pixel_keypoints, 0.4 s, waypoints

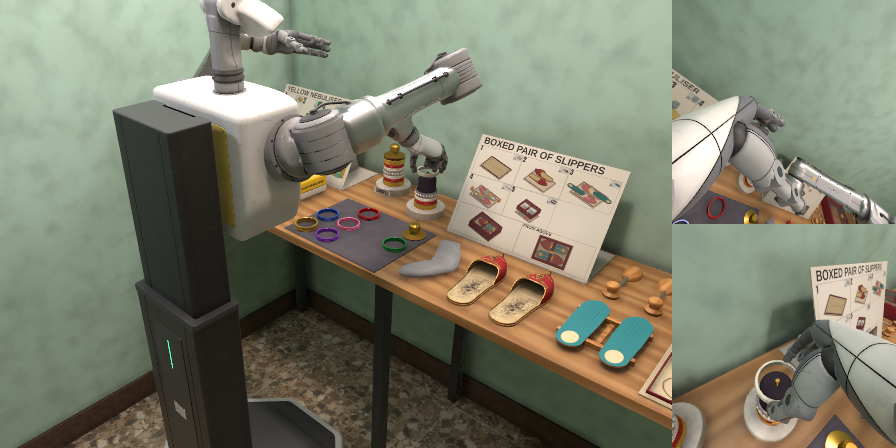R 281 -168 1796, 6 60 80, 99 8 -13, 43, tips 12 10 134, 16 88 135, 7 49 68, -11 47 60. L -58 -491 1640, 86 36 -35, -47 30 -83, 104, tips 9 10 133, 25 -112 135, 6 -113 135, -11 -113 131. Base. Camera 857, -1 -88 -47

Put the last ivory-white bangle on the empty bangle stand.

R593398513583436511598438513t499512499i501489499m500499500r500500500 L443219500t500500500 B500500500
